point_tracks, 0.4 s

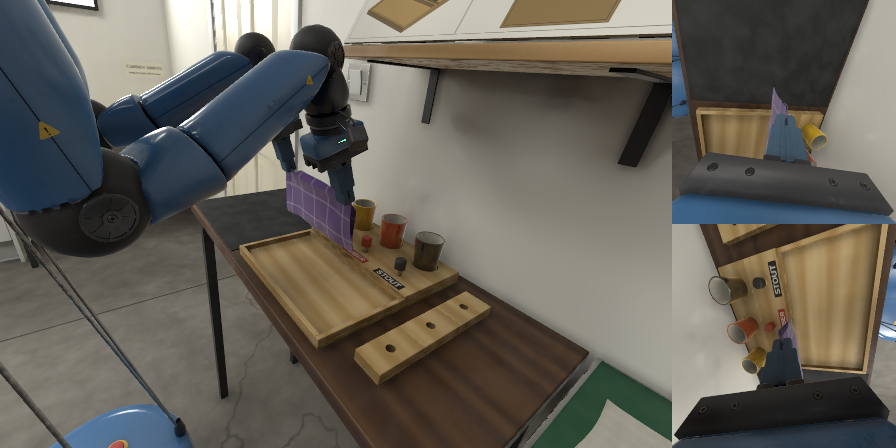R 15 -51 563, 19 79 58, -79 47 -38, 2. L -107 -133 717, 18 79 58, 79 -47 39, 2. Base. Camera 359, 8 -90 -43
0: (330.4, 129.0, 0.493)
1: (348.6, 191.7, 0.568)
2: (338.8, 197.1, 0.559)
10: (271.3, 110.6, 0.648)
11: (291.4, 162.0, 0.721)
12: (283.1, 165.9, 0.713)
base: (0.000, 0.000, 0.000)

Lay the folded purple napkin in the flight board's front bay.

0: (363.9, 144.5, 0.435)
1: (379.7, 212.0, 0.509)
2: (370.3, 218.0, 0.502)
10: (290.8, 120.2, 0.589)
11: (310.8, 174.8, 0.663)
12: (302.8, 178.9, 0.656)
